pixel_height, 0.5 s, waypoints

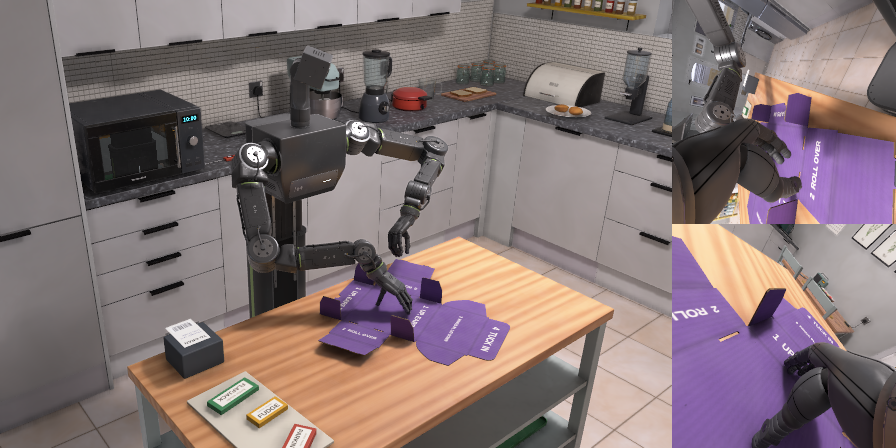R 189 1092 1755, 1 100 0, 95 -1 -31, 81, tips 12 -10 103, 18 88 104, 6 82 106, -10 90 102, -24 88 86. L 225 1005 1942, 23 91 -34, 86 -3 50, 25, tips 13 -20 104, 17 -58 105, 4 -58 105, -11 -59 102, -23 -60 92. Base. Camera 1107, 1 42 91, 100 -1 0

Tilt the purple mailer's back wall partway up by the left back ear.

R393309005501526504499t500500500i500501500m493506500r499500500l500500500 L401251101501500501499t501500500i500500500m500500500r500500500l500501500 B500500500
